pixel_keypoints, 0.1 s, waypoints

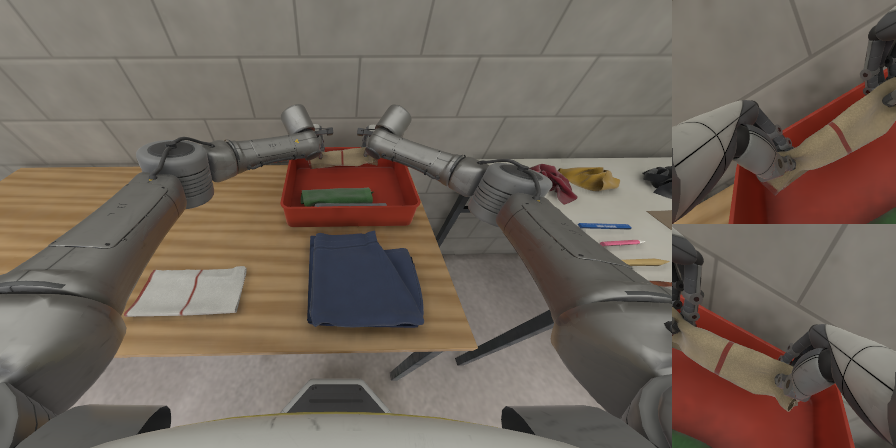R 116 -270 853, -14 51 85, -1 -86 52, 0, tips 18 48 131, 26 63 136, 5 63 136, -11 56 131. L -60 -273 856, 15 52 84, -2 85 -52, 1, tips 16 -36 135, 25 -52 135, 9 -53 136, -11 -51 132. Base. Head 0 49. Camera 595, 0 -66 -75

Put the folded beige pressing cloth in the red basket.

R537361522529403518529397518t502523488i496478491m500487494r500499499 L477360522483401522484398515t505463483i494520490m496512493r500499500 B500500500 E496499
